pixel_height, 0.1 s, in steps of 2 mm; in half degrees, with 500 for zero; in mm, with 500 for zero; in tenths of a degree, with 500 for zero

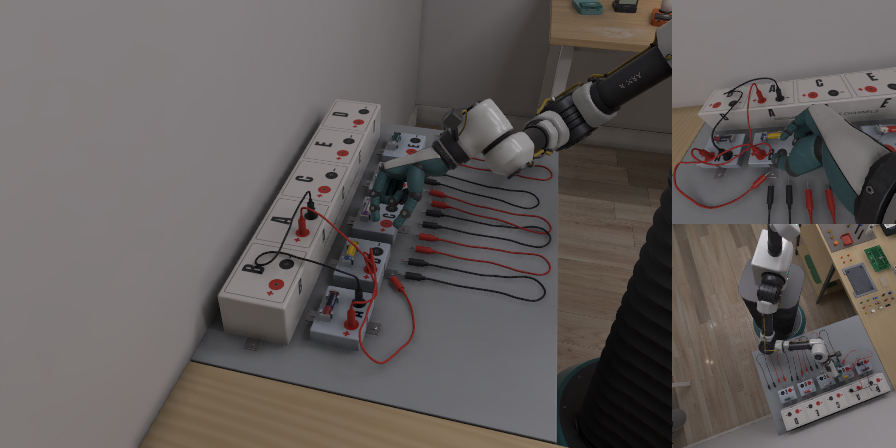R 78 658 835, -33 71 -62, -85 5 52, 13, tips 15 27 125, 15 67 126, 6 44 74, -10 40 66, -22 39 59. Base. Camera 1576, -1 63 78, 100 2 0

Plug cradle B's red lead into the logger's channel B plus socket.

R392217459511497503501t500500499i500500499m500500499r500500500l500500500 B500500500
